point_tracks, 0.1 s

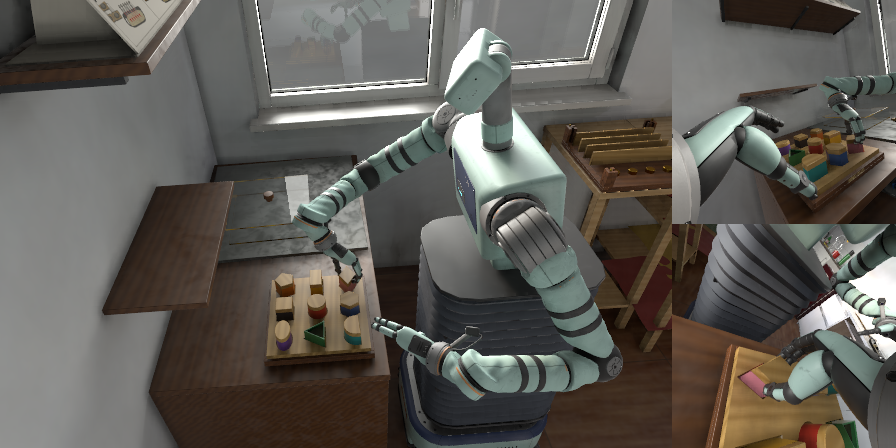R 31 143 1302, 6 78 63, 86 28 -42, 33, tips 13 16 104, 19 62 105, 6 62 104. L 132 235 1036, -27 3 96, 87 43 23, 81, tips 13 10 103, 18 -89 104, 3 -90 105. Base. Camera 1005, -6 -77 -63
0: (344.4, 242.3, 1.227)
1: (338.1, 271.8, 1.313)
2: (354.8, 278.1, 1.291)
3: (0.013, 0.016, 0.104)
4: (0.019, 0.062, 0.105)
5: (0.006, 0.062, 0.104)
10: (419.2, 341.4, 0.921)
11: (414.2, 338.5, 1.048)
12: (375.6, 321.0, 1.025)
13: (0.013, 0.010, 0.103)
14: (0.018, -0.089, 0.104)
15: (0.003, -0.090, 0.105)
base: (0.000, 0.000, 0.000)

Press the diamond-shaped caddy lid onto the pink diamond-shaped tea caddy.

0: (344.4, 242.8, 1.228)
1: (340.2, 272.9, 1.312)
2: (352.7, 277.6, 1.295)
3: (0.012, 0.016, 0.104)
4: (0.019, 0.061, 0.105)
5: (0.006, 0.061, 0.104)
10: (418.7, 341.4, 0.921)
11: (413.8, 338.6, 1.048)
12: (375.2, 321.1, 1.025)
